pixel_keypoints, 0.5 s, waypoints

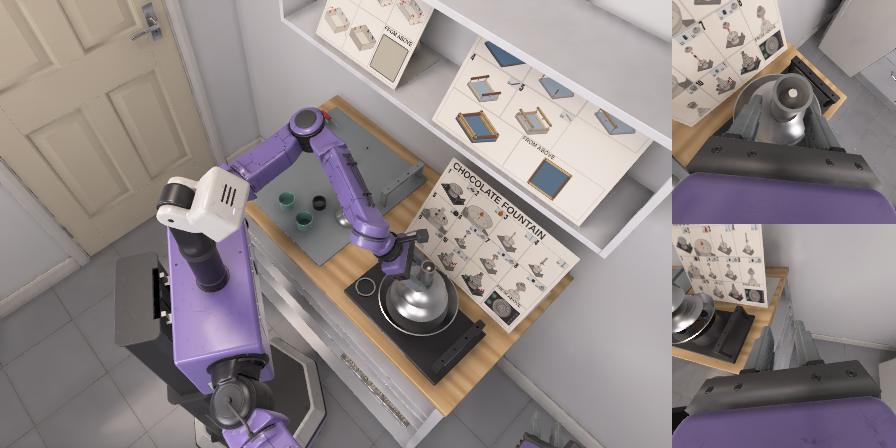R 430 412 1006, 39 -36 85, 89 39 -25, 31. L 208 125 1199, 64 52 57, -22 83 -51, 59. Base. Camera 1325, 0 -53 -85

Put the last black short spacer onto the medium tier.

R705859499695787500719806500 L535472543550539537564509528 B500500500
